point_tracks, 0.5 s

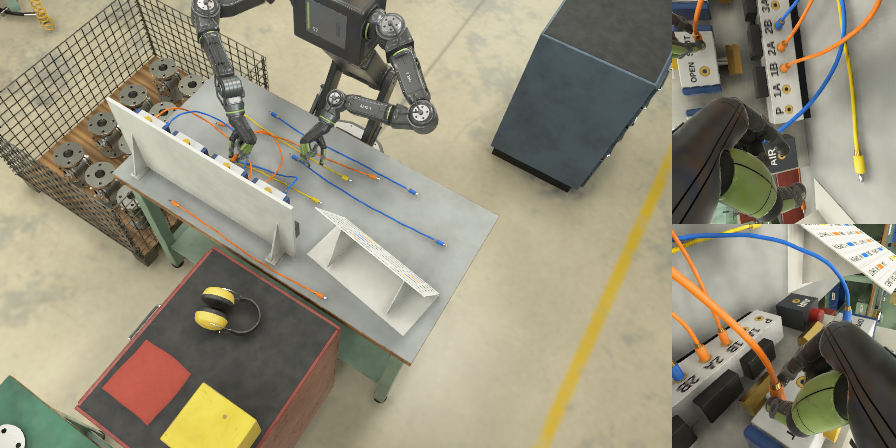R -326 -218 1850, -48 81 35, 87 48 7, 3, tips 15 34 124, 16 59 125, 7 45 62, -10 43 56, -22 42 51. L -73 -209 1950, 13 96 25, 98 -17 13, 18, tips 15 -24 125, 15 -70 125, 7 -43 74, -10 -40 66, -21 -39 59. Base. Camera 2550, 3 -48 -88
0: (250.2, 123.5, 1.808)
1: (231.3, 153.8, 1.849)
2: (237.6, 157.3, 1.851)
3: (0.015, 0.034, 0.124)
4: (0.016, 0.059, 0.125)
5: (0.007, 0.045, 0.062)
6: (-0.010, 0.043, 0.056)
7: (-0.022, 0.042, 0.051)
10: (308.6, 126.5, 1.921)
11: (319.0, 160.9, 1.952)
12: (308.2, 162.5, 1.948)
13: (0.015, -0.024, 0.125)
14: (0.015, -0.070, 0.125)
15: (0.007, -0.043, 0.074)
16: (-0.010, -0.040, 0.066)
17: (-0.021, -0.039, 0.059)
base: (0.000, 0.000, 0.000)

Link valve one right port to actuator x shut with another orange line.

0: (247.8, 126.3, 1.803)
1: (229.3, 156.9, 1.844)
2: (234.8, 160.0, 1.845)
3: (0.017, 0.047, 0.120)
4: (0.018, 0.048, 0.122)
5: (0.007, 0.046, 0.062)
10: (308.6, 126.6, 1.921)
11: (319.0, 160.9, 1.952)
12: (308.2, 162.6, 1.948)
13: (0.016, -0.024, 0.125)
14: (0.015, -0.069, 0.125)
